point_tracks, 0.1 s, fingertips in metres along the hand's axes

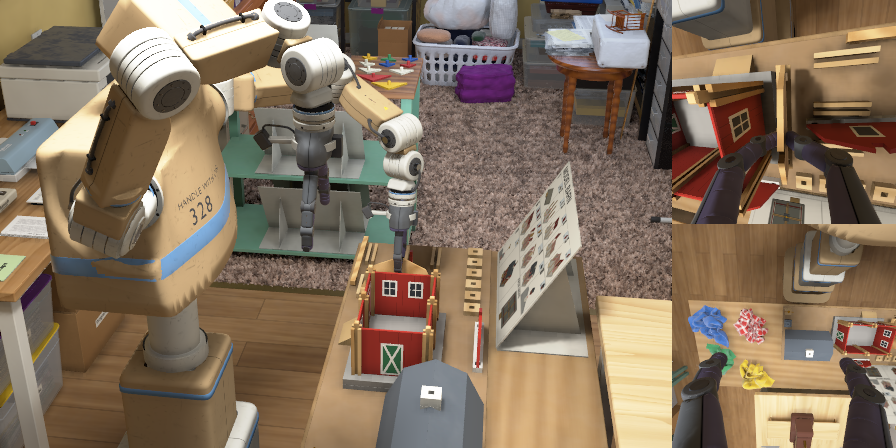R -29 -9 1418, 1 89 46, 16 -46 88, 126, tips 0 -74 146, 0 74 147. L 140 99 2111, -2 97 25, 18 -25 95, 0, tips 0 7 145, 0 -9 145. Base. Camera 1181, -1 -89 -46
0: (313.6, 142.2, 1.363)
1: (306.3, 240.0, 1.354)
2: (323.8, 195.7, 1.482)
3 thumb: (0.000, -0.074, 0.146)
4 index: (0.000, 0.074, 0.147)
10: (400.3, 215.1, 2.081)
11: (398.7, 266.2, 2.121)
12: (397.6, 268.9, 2.102)
13 thumb: (0.000, 0.007, 0.145)
14 index: (0.000, -0.009, 0.145)
base: (0.000, 0.000, 0.000)

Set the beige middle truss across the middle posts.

0: (313.5, 142.2, 1.363)
1: (306.3, 240.1, 1.354)
2: (323.8, 195.6, 1.482)
10: (400.9, 194.6, 2.049)
11: (399.0, 246.7, 2.090)
12: (397.9, 249.3, 2.071)
13 thumb: (0.000, -0.013, 0.134)
14 index: (0.000, 0.021, 0.126)
